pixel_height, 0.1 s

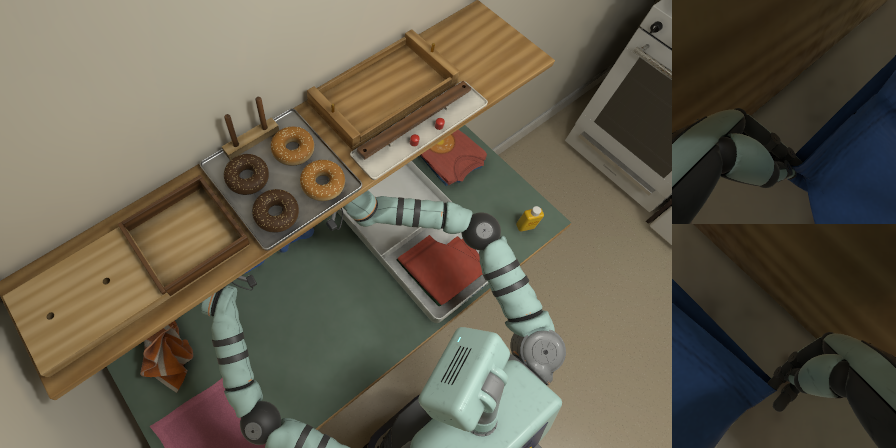R -99 1136 716, -62 59 51, -46 -80 37, 0, tips 12 60 95, 18 41 103, 5 28 99. L -304 1134 555, -19 62 76, 14 78 -60, 0, tips 8 -38 103, 18 -37 104, 3 -44 107. Base. Camera 1473, -1 89 45, 100 1 0

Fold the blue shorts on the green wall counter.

R299171337500501500500t506514489i497481490m501498499 L212227339500499500500t510465477i495523486m502517490 B500500500
